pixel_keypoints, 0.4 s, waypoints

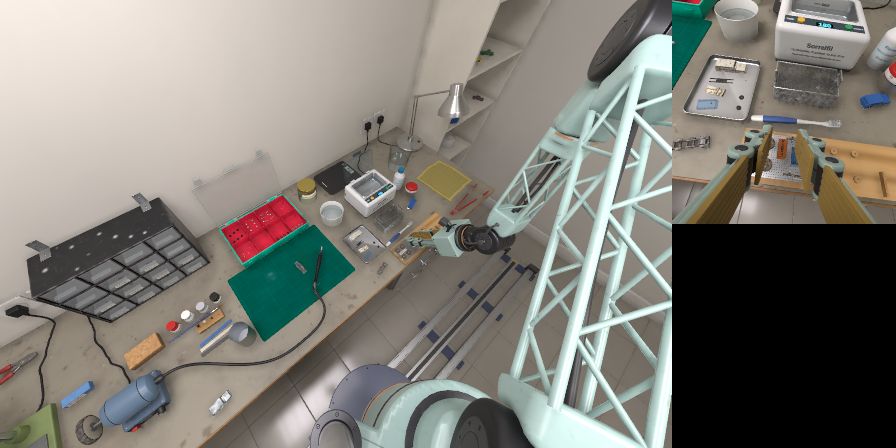R 331 58 1044, -39 5 92, 77 -53 36, 34. Base. Camera 1758, 0 -56 -83

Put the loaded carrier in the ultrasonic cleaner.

R596525529571529526579519526
